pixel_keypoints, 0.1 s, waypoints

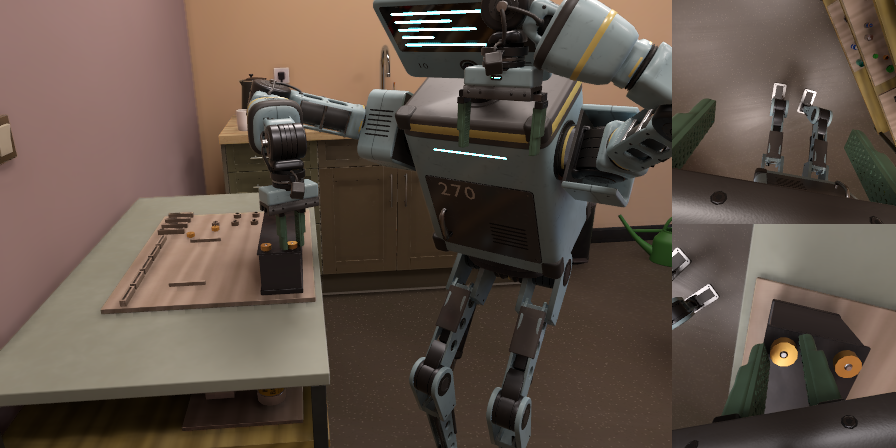R -91 36 1134, 3 94 34, -86 20 -47, 27. L 265 -132 898, 3 94 34, -78 -20 60, 110. Base. Camera 546, -3 -94 -34

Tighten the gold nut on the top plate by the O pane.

R452441500463519504447529495 L665265500624373500699385500 B500500500
